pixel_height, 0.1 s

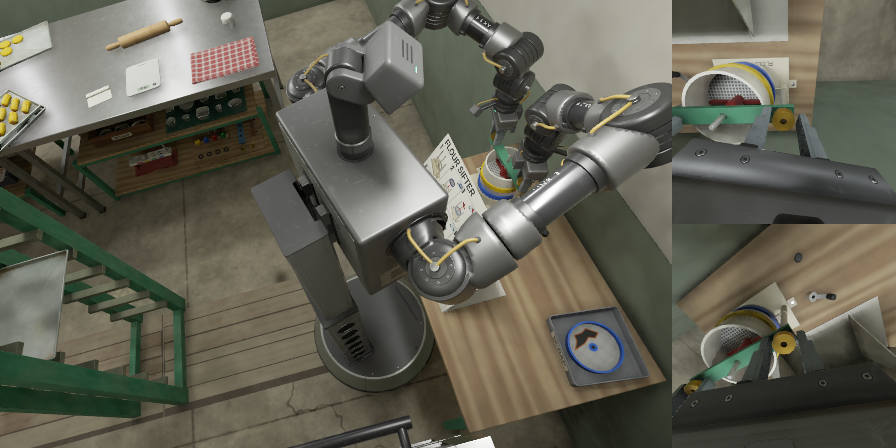R 371 946 605, 0 100 0, -8 0 -100, 36. L 333 946 771, 0 100 0, 2 0 100, 36. Base. Camera 1154, -13 87 47, 99 15 0

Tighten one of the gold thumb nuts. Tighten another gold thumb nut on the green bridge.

R522180208500500500500 L495135208500500500500 B500500500
